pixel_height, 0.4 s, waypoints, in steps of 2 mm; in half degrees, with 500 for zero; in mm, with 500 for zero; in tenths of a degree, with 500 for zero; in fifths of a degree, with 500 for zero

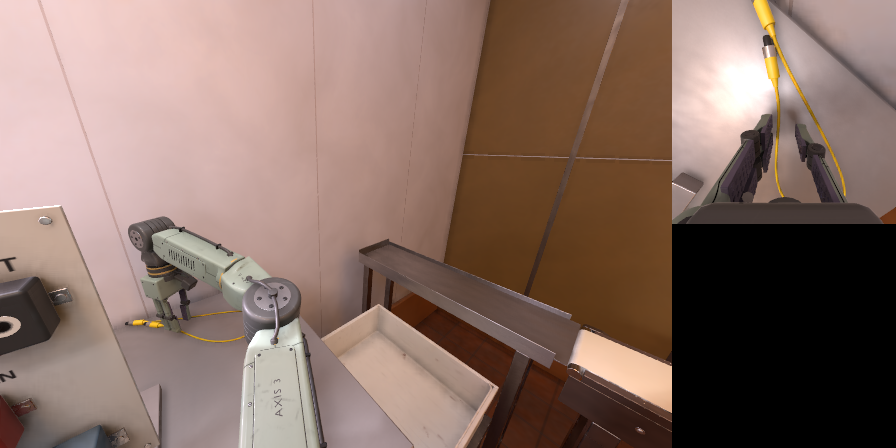R -420 438 481, 0 100 0, 28 0 96, 29. Base. Head -22 19. Camera 1354, 0 33 94, 100 0 0

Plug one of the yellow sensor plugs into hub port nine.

R177324450500501500500 B500500500
